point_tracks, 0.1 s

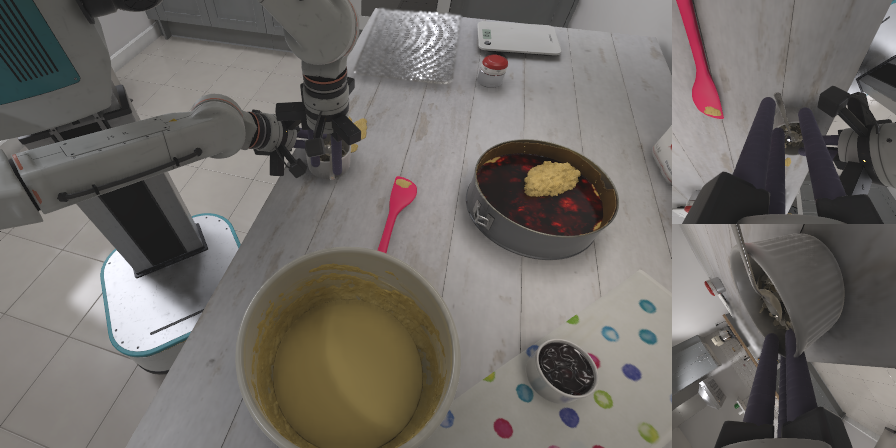R -39 -181 794, 63 -9 77, -3 99 15, 12. L -12 -115 676, 2 56 83, -100 5 -1, 34. Camera 551, -3 -61 -79
0: (273.8, 132.6, 0.701)
1: (316.7, 130.1, 0.791)
2: (316.3, 145.6, 0.796)
10: (325.7, 105.4, 0.577)
11: (313.7, 160.5, 0.676)
12: (343.5, 159.0, 0.677)

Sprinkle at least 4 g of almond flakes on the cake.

0: (274.0, 133.8, 0.702)
1: (316.6, 131.8, 0.793)
2: (316.2, 145.6, 0.797)
10: (325.0, 110.8, 0.583)
11: (313.6, 163.9, 0.683)
12: (343.1, 162.2, 0.683)
